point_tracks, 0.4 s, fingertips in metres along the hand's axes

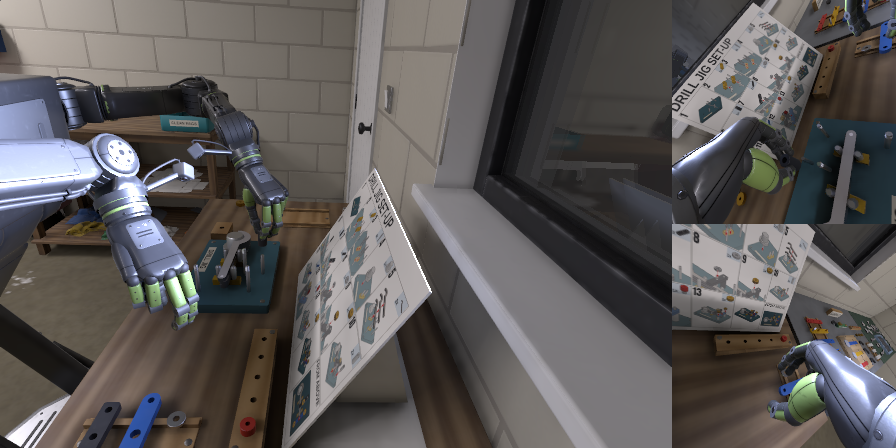R -241 123 538, -6 90 42, 75 32 -58, 47, tips 15 16 124, 24 78 125, 6 78 126, -10 40 66, -22 39 59. L -157 15 788, -6 90 43, -75 -32 58, 11, tips 15 -32 124, 24 -58 125, 6 -58 125, -10 -42 56, -22 -41 51. Base. Camera 478, 6 -90 -43
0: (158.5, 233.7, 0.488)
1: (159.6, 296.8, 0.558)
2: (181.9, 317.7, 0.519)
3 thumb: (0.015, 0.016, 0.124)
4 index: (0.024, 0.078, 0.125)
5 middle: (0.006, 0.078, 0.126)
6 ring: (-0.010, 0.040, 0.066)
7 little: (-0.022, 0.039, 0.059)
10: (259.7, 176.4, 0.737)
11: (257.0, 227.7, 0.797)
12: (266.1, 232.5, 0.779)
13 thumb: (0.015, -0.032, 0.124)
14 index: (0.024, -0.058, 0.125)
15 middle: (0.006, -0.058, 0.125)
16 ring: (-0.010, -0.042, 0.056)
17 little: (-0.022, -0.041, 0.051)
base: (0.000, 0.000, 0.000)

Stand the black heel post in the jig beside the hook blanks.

0: (158.6, 233.6, 0.488)
1: (159.7, 296.8, 0.558)
2: (182.0, 317.6, 0.519)
3 thumb: (0.015, 0.015, 0.124)
7 little: (-0.021, 0.039, 0.058)
10: (258.6, 183.1, 0.727)
11: (257.3, 235.5, 0.783)
12: (263.2, 238.8, 0.772)
13 thumb: (0.016, -0.044, 0.120)
14 index: (0.023, -0.051, 0.123)
15 middle: (0.006, -0.052, 0.123)
16 ring: (-0.010, -0.043, 0.056)
17 little: (-0.021, -0.041, 0.051)
